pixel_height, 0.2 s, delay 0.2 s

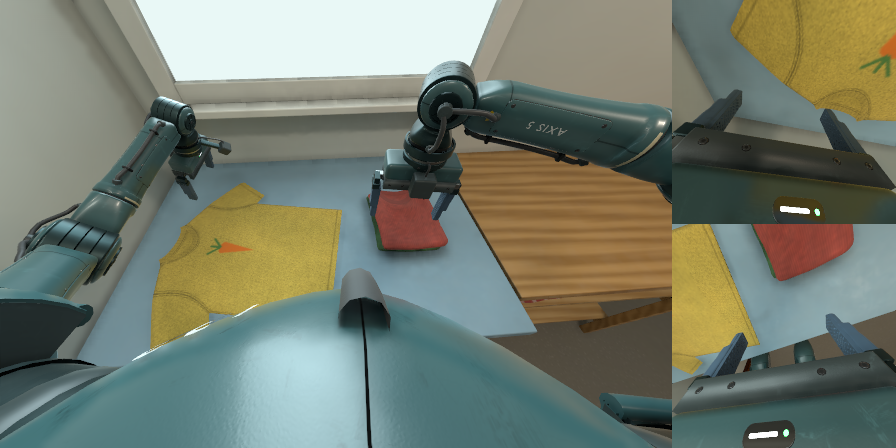R 134 327 289, 0 100 0, 100 0 -9, 110. L -388 429 500, -24 96 17, -11 15 -98, 110. Base. Head 5 52. Camera 564, 0 79 62, 100 0 0

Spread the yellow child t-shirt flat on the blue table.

R404209238 L193184133487500484500 B500500500
